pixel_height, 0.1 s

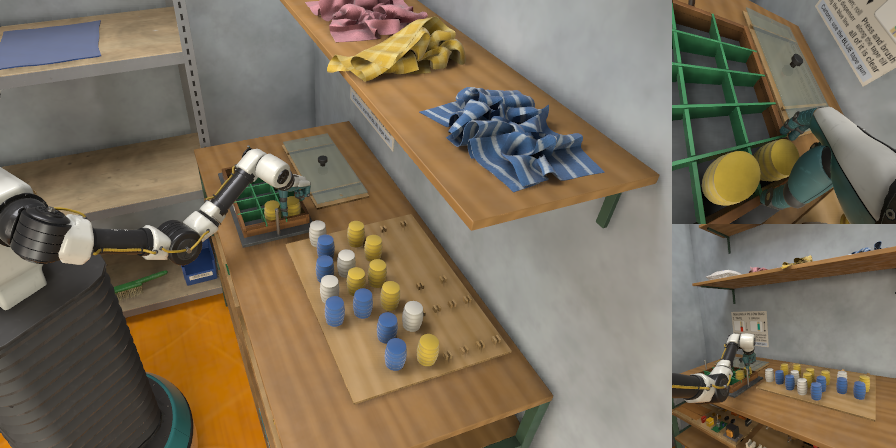R -132 1045 1309, 2 100 0, 43 -1 90, 77, tips 15 1 125, 24 92 126, 6 93 125, -10 40 61, -21 40 56. Base. Camera 1116, 0 65 76, 100 0 0

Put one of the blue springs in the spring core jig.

R292202073500500500499t500500500i500501500m500500500r500500502l500500503 B500500500
